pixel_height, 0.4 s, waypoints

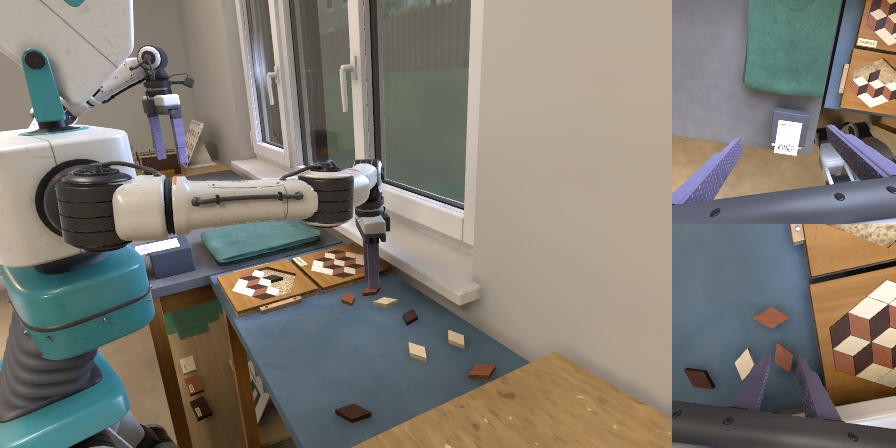R 56 469 938, 0 100 0, -12 0 99, 40. L -472 189 1204, 0 100 0, 69 0 -72, 128. Base. Camera 505, -2 33 94, 100 6 0

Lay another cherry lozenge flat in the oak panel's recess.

R370285018500499500500 L171156316 B500500500
